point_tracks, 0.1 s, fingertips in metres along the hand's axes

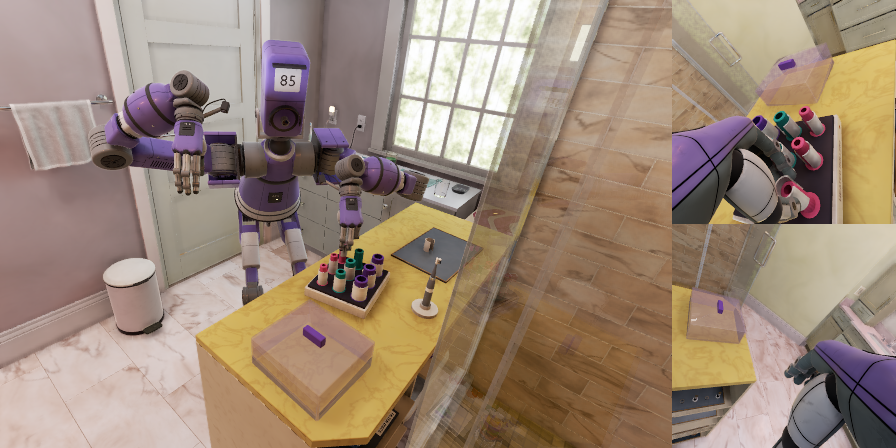R -341 -108 856, -9 88 47, 17 47 -86, 96, tips 15 -12 123, 21 106 124, 4 106 125, -13 107 122. L 23 57 1017, -8 88 46, -13 -47 87, 18, tips 15 -29 124, 24 -62 125, 6 -62 125, -10 -43 56. Base. Camera 621, 8 -88 -47
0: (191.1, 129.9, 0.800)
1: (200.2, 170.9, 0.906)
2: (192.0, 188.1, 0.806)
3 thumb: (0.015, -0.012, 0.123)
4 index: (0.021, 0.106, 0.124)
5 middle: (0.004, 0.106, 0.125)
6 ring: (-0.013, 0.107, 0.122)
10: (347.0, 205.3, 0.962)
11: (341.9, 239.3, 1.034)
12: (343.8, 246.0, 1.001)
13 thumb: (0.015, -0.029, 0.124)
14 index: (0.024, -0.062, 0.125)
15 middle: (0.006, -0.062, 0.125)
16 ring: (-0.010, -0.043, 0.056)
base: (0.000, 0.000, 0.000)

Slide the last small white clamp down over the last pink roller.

0: (191.2, 130.0, 0.800)
1: (200.2, 171.0, 0.906)
2: (192.1, 188.3, 0.806)
10: (346.2, 212.1, 0.971)
11: (341.6, 246.5, 1.037)
12: (342.8, 250.8, 1.017)
13 thumb: (0.016, -0.037, 0.122)
14 index: (0.023, -0.057, 0.124)
15 middle: (0.006, -0.059, 0.124)
